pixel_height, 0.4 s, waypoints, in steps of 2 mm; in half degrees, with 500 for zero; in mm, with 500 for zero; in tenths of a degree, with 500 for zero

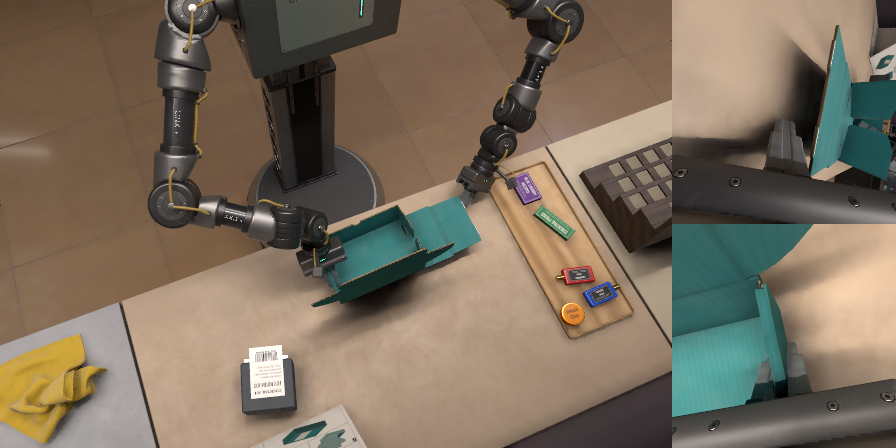R 3 1368 433, 29 89 -36, -92 15 -37, 9. L 339 1378 631, -42 63 -66, -65 -71 -27, 0. Base. Camera 2251, 1 92 40, 100 -1 0

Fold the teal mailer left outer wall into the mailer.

R332280440496500505492 L465226449496500509500 B500500500
